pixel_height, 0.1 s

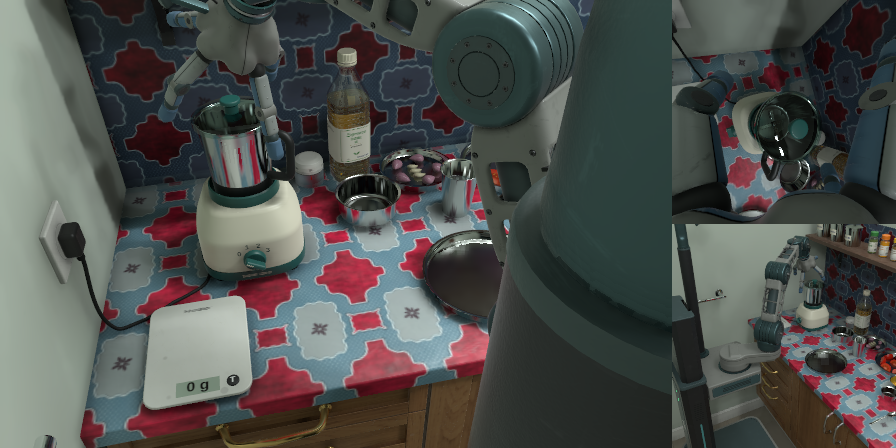R -175 328 736, -39 83 39, 71 1 70, 156, tips 0 -87 158, 124 0 138, 0 87 158, -124 0 138. Camera 660, -2 62 79, 100 4 0

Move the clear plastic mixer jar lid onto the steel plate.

R222088327499508498501t500500500i500500500m500500500r500500500
